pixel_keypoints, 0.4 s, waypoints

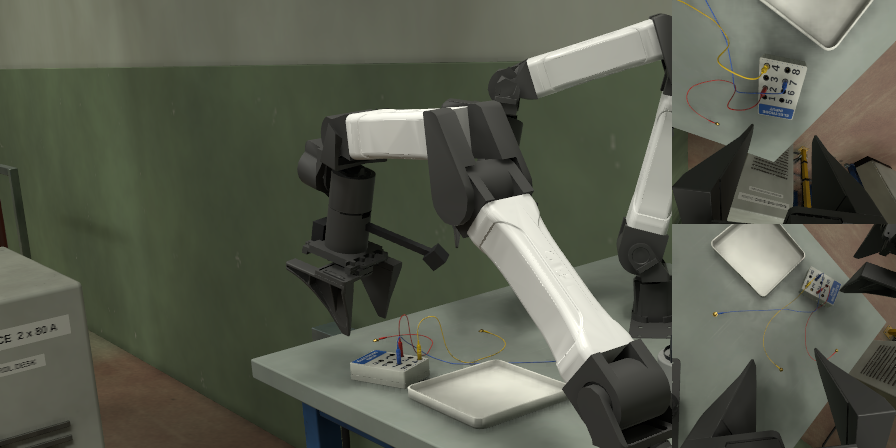R 211 30 1512, -19 97 -13, -98 -19 3, 75. L 39 125 1419, -9 92 37, -64 23 -74, 75. Camera 491, -9 -98 -20

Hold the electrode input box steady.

R662408500680539500614520500 L541520525510656525552624524
